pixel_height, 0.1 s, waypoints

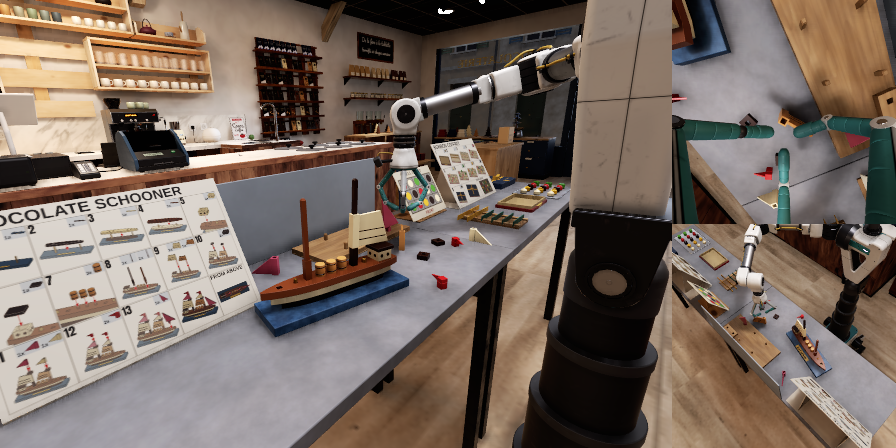R 187 286 954, 1 100 0, 18 0 98, 29, tips 0 -21 167, 18 10 167, -18 10 168. Base. Camera 386, -1 30 95, 100 3 0

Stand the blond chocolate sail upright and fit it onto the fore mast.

R401219093501501500500t500500500i499500499m500500500 B500500500
